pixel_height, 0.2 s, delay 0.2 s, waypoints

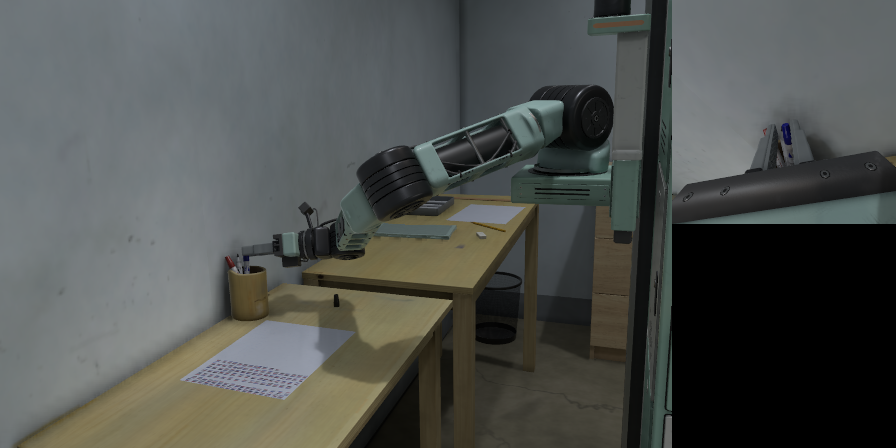R -210 361 1368, -98 11 17, 19 34 92, 18. Camera 498, -1 22 98, 100 5 0

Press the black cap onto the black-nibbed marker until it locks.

R255248142500501500500
